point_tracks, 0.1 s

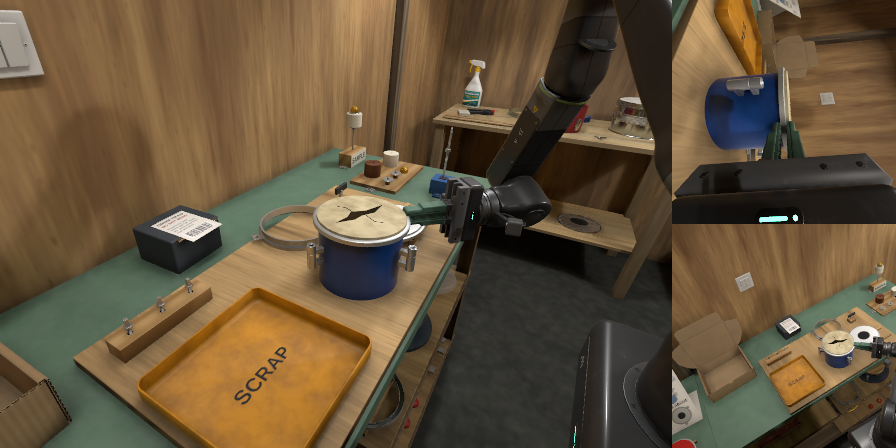R 132 -15 631, -98 10 -16, -1 -87 -50, 7. Base. Camera 1230, 2 -87 -49
0: (471.5, 208.0, 0.651)
1: (408.6, 221.1, 0.637)
2: (410.1, 207.5, 0.624)
base: (0.000, 0.000, 0.000)

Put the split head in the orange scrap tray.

0: (472.0, 206.2, 0.649)
1: (409.2, 217.7, 0.634)
2: (410.3, 207.6, 0.624)
